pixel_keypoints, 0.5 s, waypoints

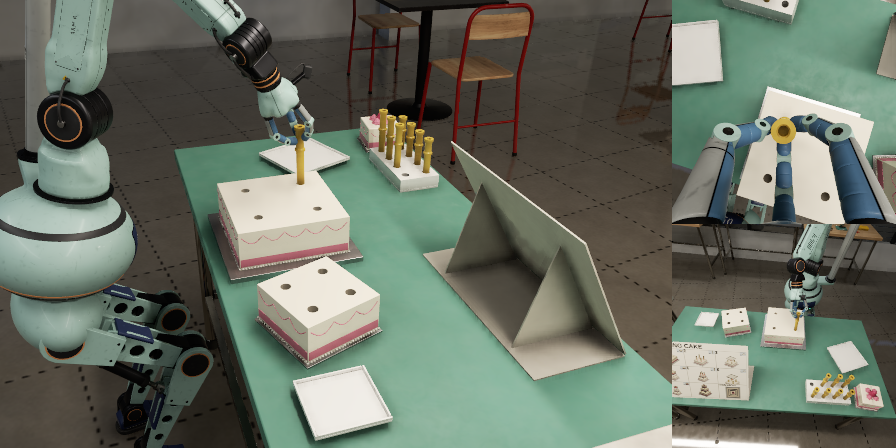R -85 -196 1470, 35 63 69, 14 69 -71, 14, tips 0 -16 146, 14 7 146, -11 6 145. Base. Camera 779, 1 -87 -50

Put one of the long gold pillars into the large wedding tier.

R439332514460388510462395516t501511495i490489493m503497499
